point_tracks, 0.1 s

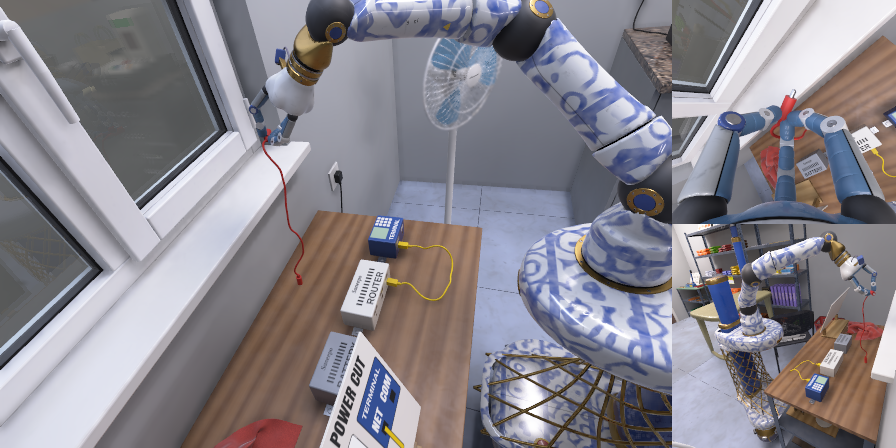R -133 -179 710, -50 52 70, 86 41 30, 5, tips 0 -12 145, 5 10 144, -5 8 143. Base. Camera 771, -16 -74 -65
0: (293.2, 86.5, 0.627)
1: (262.4, 130.6, 0.706)
2: (274.0, 136.7, 0.714)
3: (0.000, -0.012, 0.145)
4: (0.005, 0.010, 0.144)
5: (-0.005, 0.008, 0.143)
base: (0.000, 0.000, 0.000)

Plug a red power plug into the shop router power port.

0: (305.3, 68.0, 0.590)
1: (257.9, 111.1, 0.653)
2: (284.3, 125.3, 0.679)
3: (0.000, 0.020, 0.121)
4: (-0.025, -0.014, 0.110)
5: (0.025, -0.014, 0.111)
